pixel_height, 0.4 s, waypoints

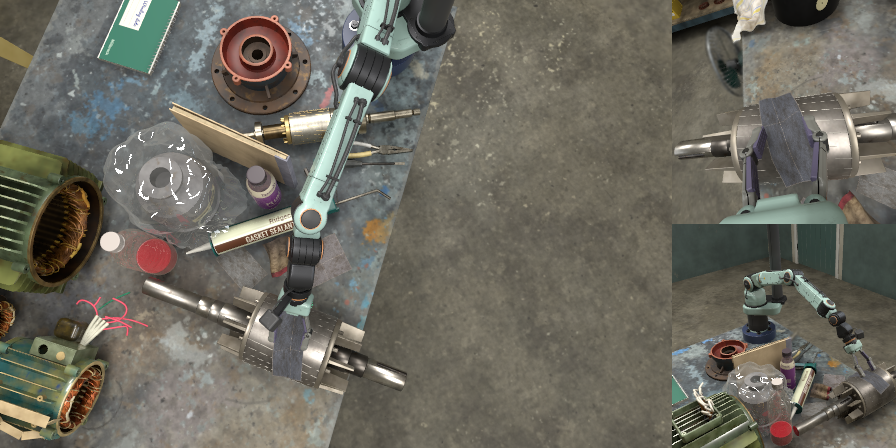R -81 871 -38, -17 71 -68, -97 0 24, 44. Camera 1032, 0 98 18, 100 0 0

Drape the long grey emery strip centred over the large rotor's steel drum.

R288332186500500500520
